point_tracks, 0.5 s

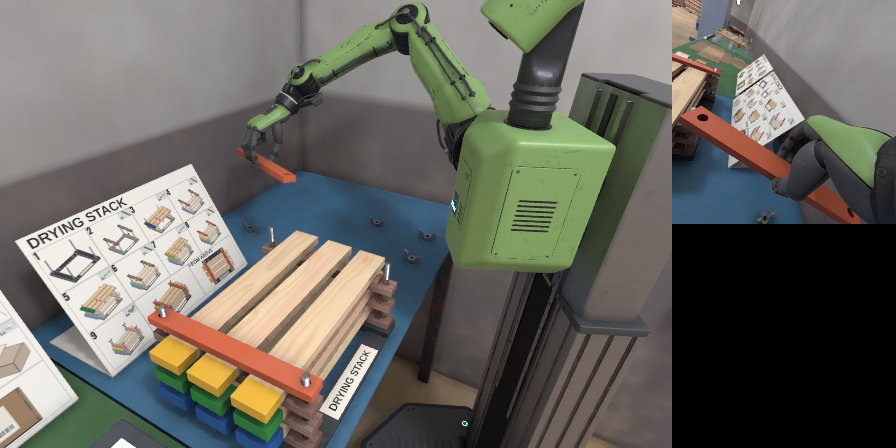R -184 -164 1027, -12 93 36, -85 10 -53, 26, tips 15 28 124, 24 69 125, 7 69 125, -10 43 56. Base. Camera 609, 3 -87 -50
0: (265.5, 109.9, 0.984)
1: (271.3, 158.3, 1.039)
2: (254.3, 158.5, 1.015)
3: (0.015, 0.028, 0.124)
4: (0.024, 0.069, 0.125)
5: (0.007, 0.069, 0.125)
6: (-0.010, 0.043, 0.056)
base: (0.000, 0.000, 0.000)

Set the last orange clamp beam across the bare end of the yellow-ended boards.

0: (264.6, 110.1, 0.984)
1: (267.8, 158.4, 1.035)
2: (256.2, 158.6, 1.019)
3: (0.017, 0.050, 0.117)
4: (0.023, 0.058, 0.122)
5: (0.007, 0.060, 0.122)
base: (-0.045, -0.002, 0.092)
